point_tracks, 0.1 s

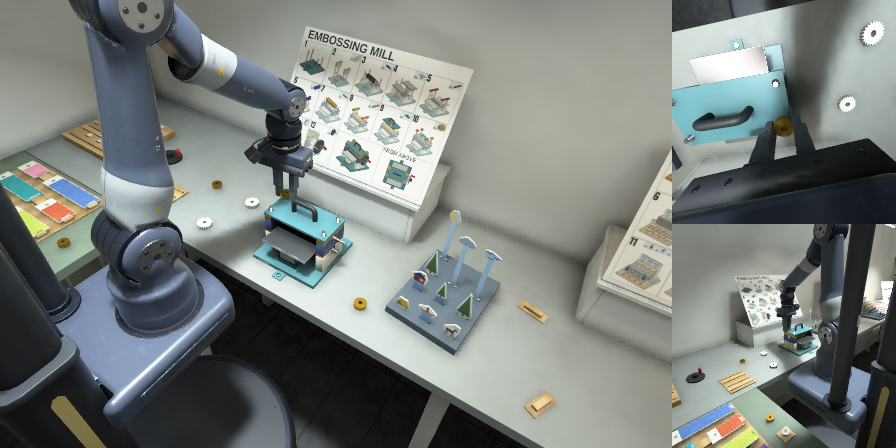R -113 -72 956, -6 74 67, -90 -32 29, 25. Base. Camera 702, 5 -75 -66
0: (283.9, 145.7, 0.876)
1: (293.9, 194.3, 0.950)
2: (276.8, 188.3, 0.963)
base: (0.000, 0.000, 0.000)

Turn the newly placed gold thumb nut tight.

0: (284.0, 146.0, 0.876)
1: (291.9, 193.7, 0.951)
2: (278.8, 188.9, 0.962)
